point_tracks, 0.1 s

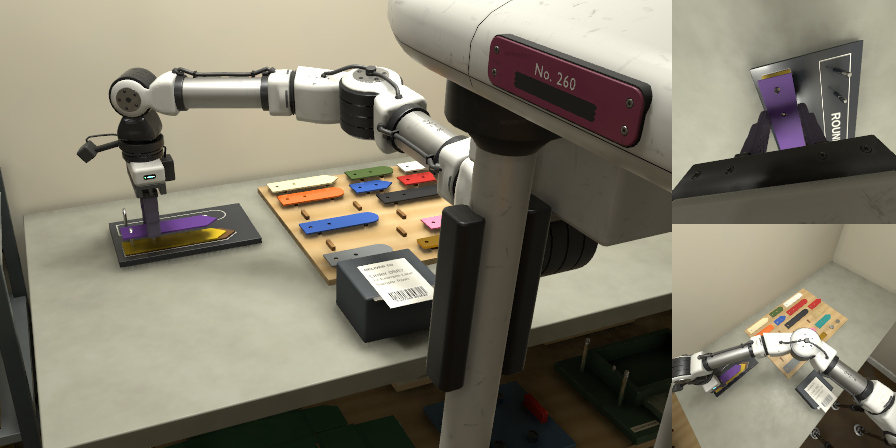R -307 -1 1237, 0 89 45, -37 -42 83, 39. Base. Camera 620, 1 -89 -45
0: (142.2, 155.2, 1.183)
1: (153.4, 230.2, 1.212)
2: (147.7, 215.4, 1.261)
base: (0.000, 0.000, 0.000)

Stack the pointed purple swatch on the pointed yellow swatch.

0: (142.6, 158.4, 1.185)
1: (153.2, 232.0, 1.218)
2: (148.4, 219.3, 1.260)
